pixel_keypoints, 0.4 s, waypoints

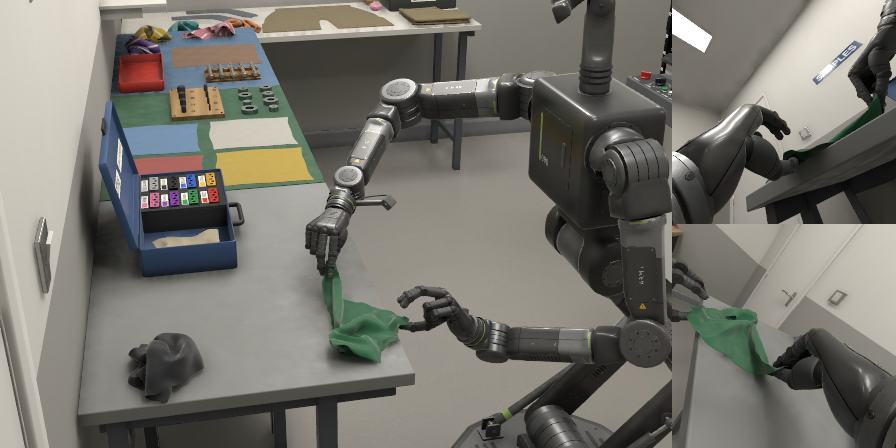R -18 96 1866, -16 98 -8, -28 -13 -95, 0, tips 16 43 125, 24 51 126, 5 44 124, -10 43 56, -22 42 51. L 137 176 1759, -94 16 -29, 1 90 44, 38, tips 15 -20 124, 24 -73 126, 6 -73 125, -10 -40 66, -21 -39 60. Base. Camera 1808, -1 -90 -44

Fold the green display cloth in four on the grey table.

Rt501520491i496486495m500494496r500500500l500500500 L622619502568649500567622504t500494500i500512500m500509500r500500500l500500500 B500500500
